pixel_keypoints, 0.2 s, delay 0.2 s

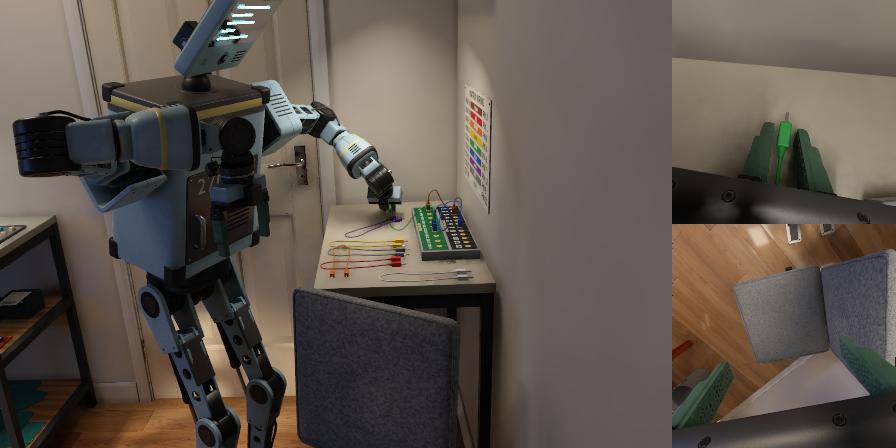R -178 31 1167, 6 95 32, 53 -30 79, 110. L 186 -59 2091, 23 39 89, 97 2 -26, 22. Base. Camera 637, -6 -95 -32

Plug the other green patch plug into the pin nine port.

R402434500 L546451500555474501549473499
